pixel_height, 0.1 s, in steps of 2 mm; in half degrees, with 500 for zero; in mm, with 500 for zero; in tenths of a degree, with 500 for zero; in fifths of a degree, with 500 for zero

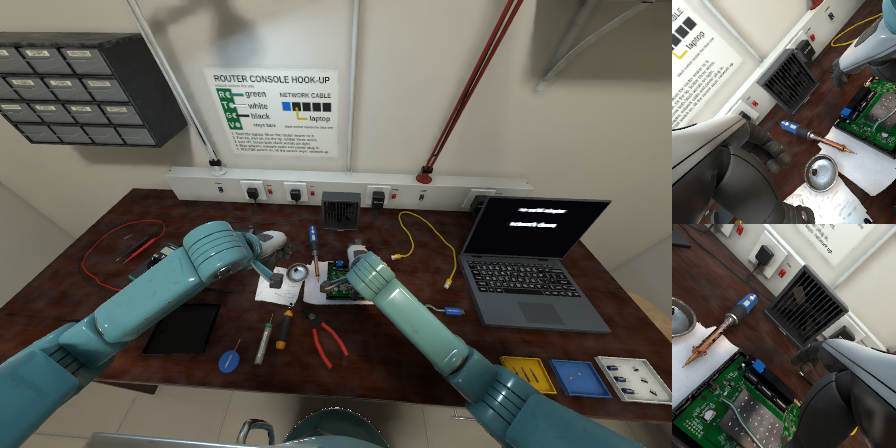R 50 550 330, 0 100 7, 2 -7 100, 96, tips 15 -23 116, 21 118 115, 4 121 114. L -135 460 294, 0 100 0, -23 0 -97, 50, tips 15 -14 125, 21 -79 125, 4 -79 125. Base. Head 3 47. Camera 1343, 0 73 69, 100 0 0

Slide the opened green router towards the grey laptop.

R353275389t500494497i500503499m500502500 L279265442t500500500i500501500 E499500
